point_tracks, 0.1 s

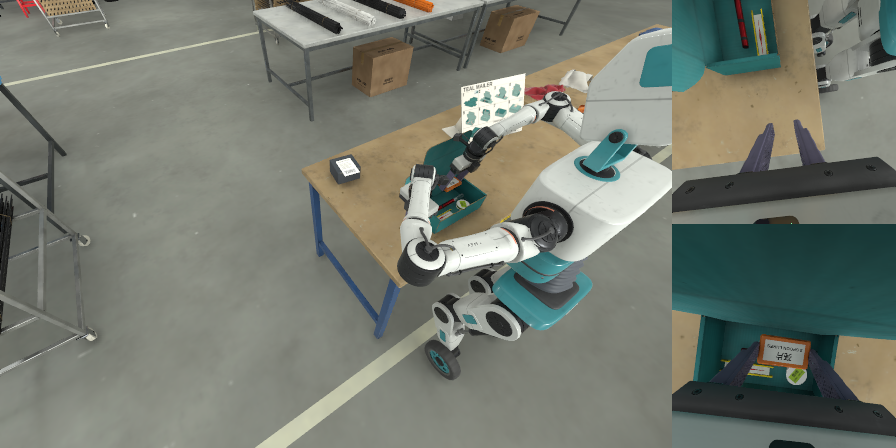R 492 -176 1198, -10 48 87, 85 -42 32, 89. L 281 7 1012, 12 56 82, 53 66 -53, 37. Base. Camera 1721, -1 -63 -78
0: (464.1, 163.3, 1.093)
1: (440.8, 186.7, 1.181)
2: (459.0, 177.2, 1.216)
10: (416.4, 204.4, 0.914)
11: (418.0, 230.2, 0.997)
12: (407.3, 219.8, 1.027)
base: (0.000, 0.000, 0.000)

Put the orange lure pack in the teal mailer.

0: (462.0, 168.1, 1.126)
1: (440.3, 190.2, 1.214)
2: (456.4, 181.5, 1.247)
10: (416.4, 204.4, 0.915)
11: (418.0, 230.2, 0.997)
12: (407.3, 219.8, 1.028)
